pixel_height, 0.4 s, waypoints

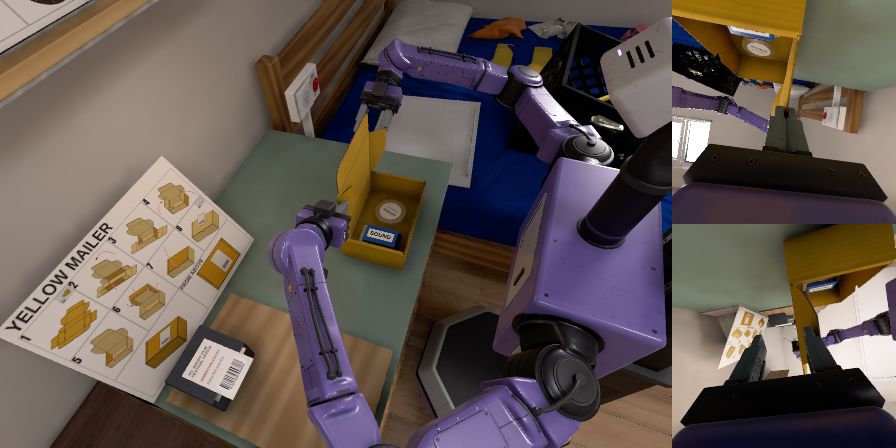R 27 586 726, -40 47 -79, 90 2 -44, 53. L -47 582 478, 32 47 82, -93 -2 37, 5. Base. Camera 751, -8 80 60, 100 10 0

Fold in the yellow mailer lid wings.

R369145167500483500496 L339206169500498500495 B500500500
